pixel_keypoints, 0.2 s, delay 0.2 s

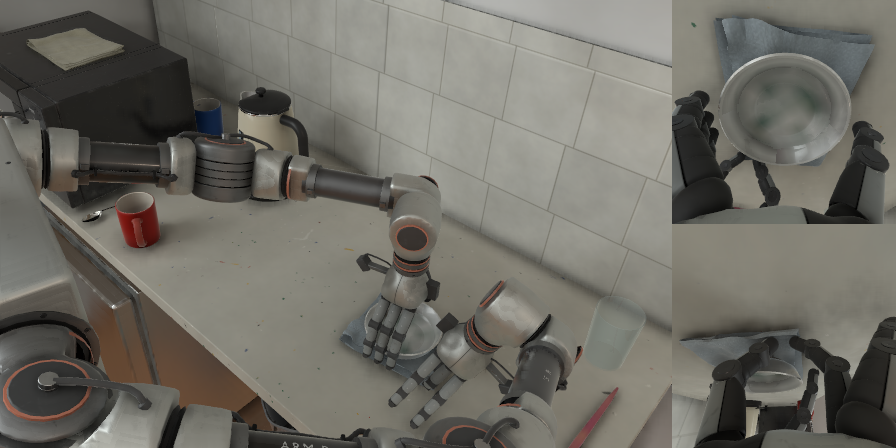R 168 251 1038, -33 56 76, -63 47 -62, 12, tips 0 -16 145, 23 102 130, 0 14 147, -23 103 129. L 121 184 1105, -1 79 62, 56 -51 66, 126, tips 0 89 137, 23 -86 140, 0 -86 139, -23 -86 140. Base. Camera 857, 1 -79 -61

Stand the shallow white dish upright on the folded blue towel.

R634681500605714502594734499t500500500i500502498m500501500r500500500 L572570493t500500499i500499499m500499499r500498499 B500500500
